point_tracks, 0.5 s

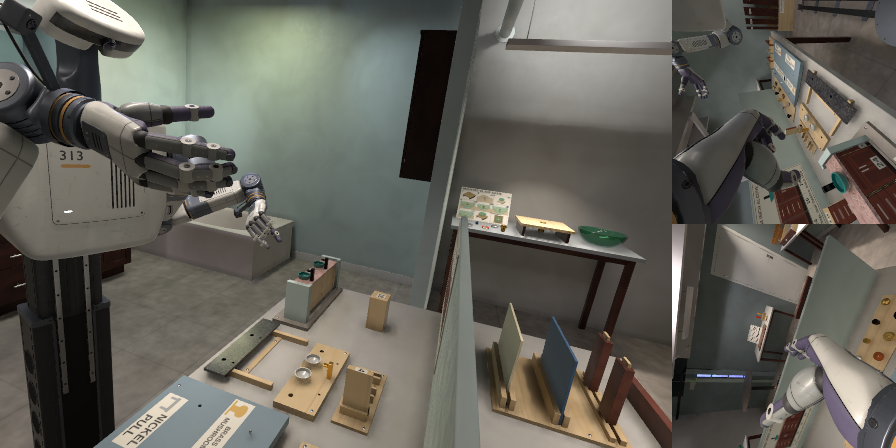R -147 -108 426, 89 -13 44, 41 65 -64, 96, tips 15 -12 123, 21 106 124, 4 106 125, -13 107 122, -28 104 102. L -195 55 1084, 66 75 -6, 34 -23 91, 35, tips 15 -12 125, 15 -81 125, 6 -43 74, -10 -40 66, -22 -39 59. Base. Camera 579, 11 -96 -24
0: (94.0, 134.8, 0.374)
1: (204.1, 111.1, 0.463)
2: (222.7, 158.5, 0.389)
3: (0.015, -0.012, 0.123)
4: (0.021, 0.106, 0.124)
5: (0.004, 0.106, 0.125)
6: (-0.013, 0.107, 0.122)
7: (-0.028, 0.104, 0.102)
10: (245.8, 211.8, 1.091)
11: (275.7, 238.6, 1.109)
12: (266.6, 243.6, 1.059)
13: (0.015, -0.012, 0.125)
14: (0.015, -0.081, 0.125)
15: (0.006, -0.043, 0.074)
16: (-0.010, -0.040, 0.066)
17: (-0.022, -0.039, 0.059)
base: (0.000, 0.000, 0.000)

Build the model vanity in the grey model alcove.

done
